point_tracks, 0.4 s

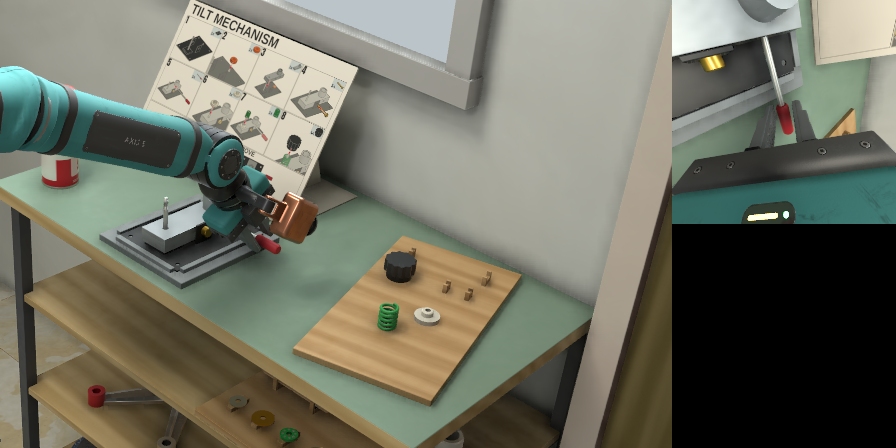R -125 21 1823, 28 54 79, 59 -75 30, 24. Camera 962, 10 -87 -49
0: (232.2, 194.1, 1.729)
1: (250.2, 245.8, 1.817)
2: (266.7, 225.7, 1.830)

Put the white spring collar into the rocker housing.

0: (232.8, 191.6, 1.719)
1: (251.4, 243.5, 1.807)
2: (267.2, 223.7, 1.820)
